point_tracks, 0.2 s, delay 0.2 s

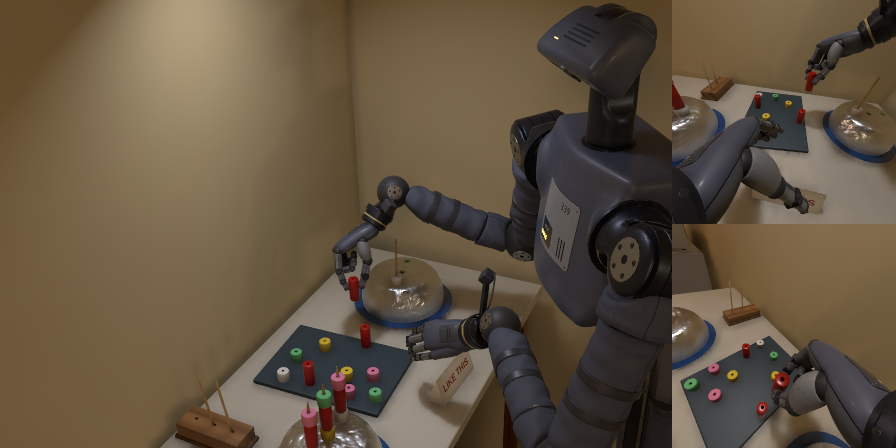R 38 132 1715, 8 99 8, -100 8 0, 8, tips 15 30 124, 16 62 126, 7 43 69, -10 41 61, -21 40 55. L 217 236 1593, 13 33 93, 99 -1 -13, 96, tips 15 12 123, 21 -106 124, 4 -106 125, -13 -107 122, -28 -104 102. Camera 1907, -7 -88 -48
0: (348.1, 228.7, 1.706)
1: (358.7, 282.0, 1.715)
2: (346.0, 283.0, 1.715)
3: (0.015, 0.030, 0.124)
4: (0.016, 0.062, 0.126)
5: (0.007, 0.043, 0.069)
6: (-0.010, 0.041, 0.061)
7: (-0.021, 0.040, 0.055)
10: (440.6, 325.7, 1.481)
11: (469.1, 338.1, 1.586)
12: (412.2, 337.7, 1.601)
13: (0.015, 0.012, 0.123)
14: (0.021, -0.106, 0.124)
15: (0.004, -0.106, 0.125)
16: (-0.013, -0.107, 0.122)
17: (-0.028, -0.104, 0.102)

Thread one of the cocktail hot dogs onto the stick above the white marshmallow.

0: (356.2, 186.2, 1.727)
1: (365.0, 239.2, 1.736)
2: (356.1, 239.9, 1.736)
3: (0.015, 0.036, 0.123)
4: (0.016, 0.056, 0.125)
7: (-0.021, 0.040, 0.056)
10: (440.5, 325.7, 1.481)
11: (469.0, 338.1, 1.585)
12: (412.1, 337.8, 1.600)
